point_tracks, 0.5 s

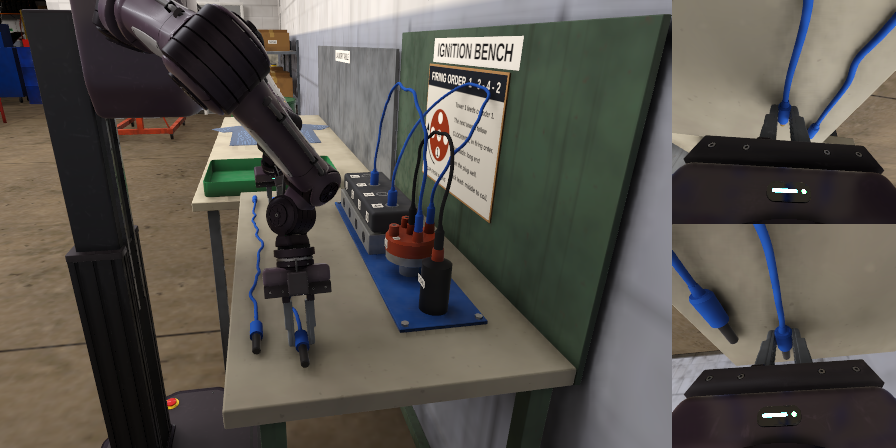R -59 192 772, 8 100 -2, 99 -8 14, 22. L -195 -78 1448, -6 71 70, -98 11 -19, 15. Base. Camera 487, 0 -93 -37
0: (294.5, 265.6, 0.775)
1: (288.1, 337.7, 0.769)
2: (312.6, 334.9, 0.775)
10: (272.2, 168.6, 1.364)
11: (267.9, 199.0, 1.445)
12: (279.1, 198.0, 1.452)
base: (0.000, 0.000, 0.000)

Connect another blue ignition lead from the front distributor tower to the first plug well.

0: (294.5, 234.3, 0.753)
1: (299.2, 302.3, 0.780)
2: (311.0, 300.8, 0.780)
10: (271.0, 147.9, 1.373)
11: (273.9, 183.2, 1.440)
12: (279.8, 181.4, 1.446)
